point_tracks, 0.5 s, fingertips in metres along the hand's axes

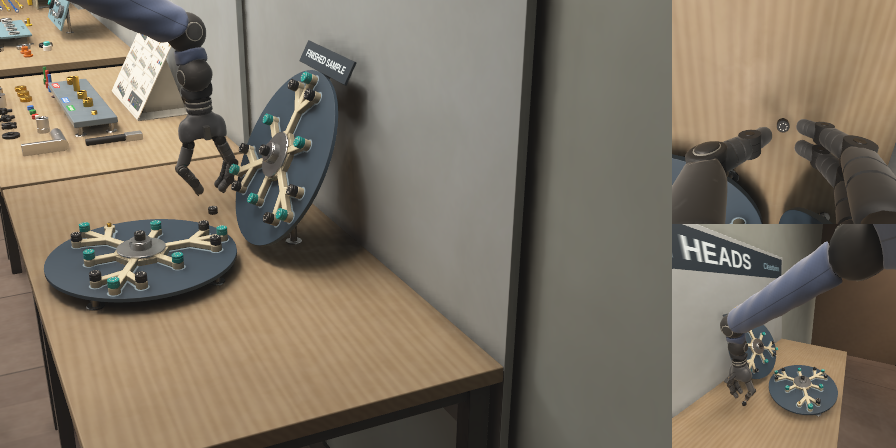R -299 -94 2177, 7 92 39, 91 -22 34, 30, tips 0 -27 177, 15 25 178, -15 26 178. Base. Camera 822, -2 -92 -39
0: (202.1, 134.5, 2.131)
1: (198.3, 185.3, 2.169)
2: (218.8, 181.0, 2.186)
3 thumb: (0.000, -0.027, 0.177)
4 index: (0.015, 0.025, 0.178)
5 middle: (-0.015, 0.026, 0.178)
base: (0.000, 0.000, 0.000)

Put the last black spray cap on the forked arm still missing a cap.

0: (202.9, 137.7, 2.131)
1: (198.2, 188.1, 2.170)
2: (218.5, 184.1, 2.188)
3 thumb: (0.000, -0.028, 0.177)
